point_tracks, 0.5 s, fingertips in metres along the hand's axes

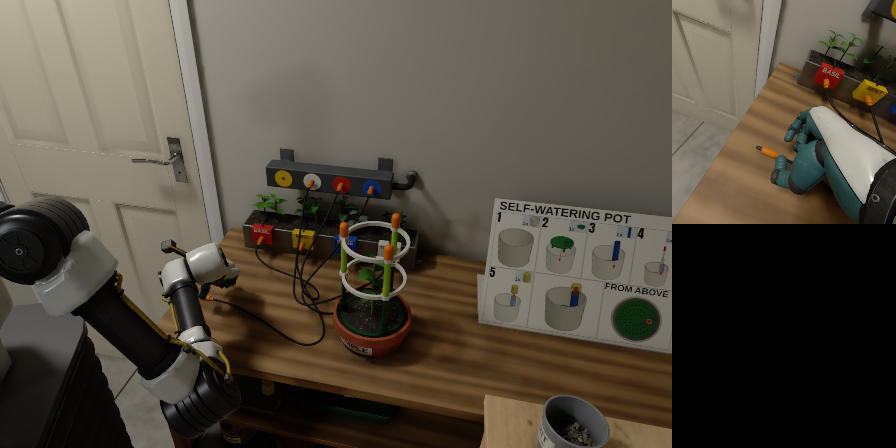R -316 164 1191, -33 74 59, 27 -53 81, 12, tips 17 28 107, 17 66 108, 6 43 74, -10 40 66, -21 39 59. Base. Camera 823, 0 -84 -54
0: (217.5, 255.0, 1.121)
1: (205.6, 292.6, 1.178)
2: (211.8, 284.5, 1.204)
3 thumb: (0.017, 0.028, 0.107)
4 index: (0.017, 0.066, 0.108)
5 middle: (0.006, 0.043, 0.074)
6 ring: (-0.010, 0.040, 0.066)
7 little: (-0.021, 0.039, 0.059)
base: (0.000, 0.000, 0.000)

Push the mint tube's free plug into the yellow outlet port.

0: (218.2, 254.5, 1.123)
1: (206.3, 292.0, 1.180)
2: (212.5, 283.9, 1.206)
5 middle: (0.006, 0.044, 0.074)
6 ring: (-0.010, 0.041, 0.066)
